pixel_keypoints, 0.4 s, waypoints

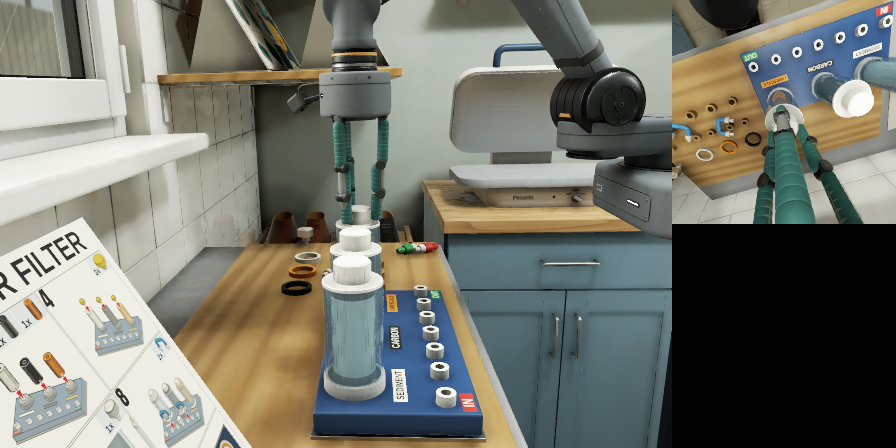R 32 -20 816, 3 97 24, 37 21 -90, 38. Base. Camera 1207, -3 -97 -24

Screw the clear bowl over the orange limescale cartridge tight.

R518357498501475492540482506 B500500500
